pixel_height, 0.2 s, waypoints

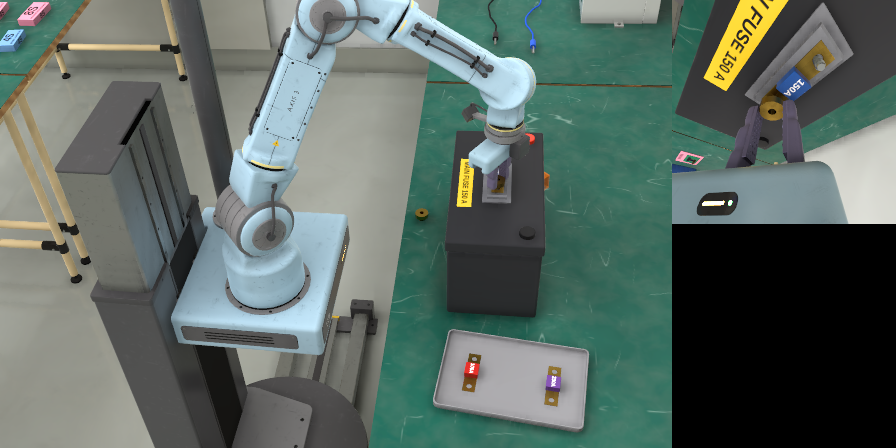R 217 991 1194, 0 100 0, 69 0 72, 25. Base. Camera 1222, -6 67 74, 100 9 0

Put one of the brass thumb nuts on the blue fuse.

R503175231500558500475 B500500500
